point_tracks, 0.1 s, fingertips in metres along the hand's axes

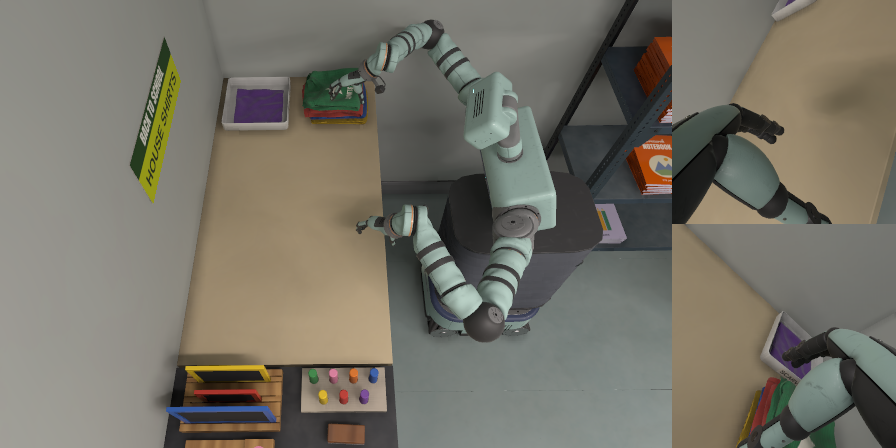R 35 -398 1546, -7 50 86, -98 -18 2, 81, tips 13 -10 103, 18 86 105, 3 90 106. L 116 34 1377, 2 52 85, 87 41 -27, 81, tips 13 10 103, 18 -89 104, 3 -90 105. Base. Camera 2129, -1 -52 -86
0: (349.5, 68.9, 1.443)
1: (361.4, 100.8, 1.545)
2: (330.4, 95.3, 1.548)
3 thumb: (0.013, -0.010, 0.103)
4 index: (0.018, 0.086, 0.105)
5 middle: (0.003, 0.090, 0.106)
10: (378.3, 212.3, 1.274)
11: (392.1, 242.6, 1.363)
12: (360.3, 227.8, 1.390)
13 thumb: (0.013, 0.010, 0.103)
14 index: (0.018, -0.089, 0.104)
15 middle: (0.003, -0.090, 0.105)
base: (0.000, 0.000, 0.000)

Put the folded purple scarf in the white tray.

0: (348.5, 69.4, 1.444)
1: (360.6, 101.1, 1.546)
2: (329.6, 95.8, 1.549)
4 index: (0.018, 0.089, 0.105)
10: (377.2, 212.6, 1.275)
11: (391.1, 242.7, 1.364)
12: (359.6, 228.1, 1.392)
14 index: (0.017, -0.089, 0.105)
15 middle: (0.004, -0.089, 0.105)
base: (-0.020, 0.000, 0.000)
